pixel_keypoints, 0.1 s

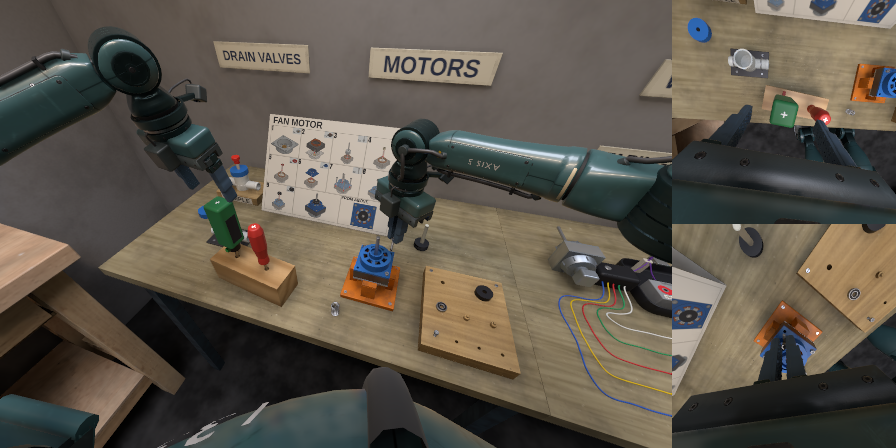R 129 24 543, 0 75 66, 53 56 -64, 8. L -234 -67 465, 9 61 79, 90 29 -33, 85. Base. Head 10 41. Camera 517, 0 -75 -66

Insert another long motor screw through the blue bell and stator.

R568453513555517506562525515 L335357500 B500500500
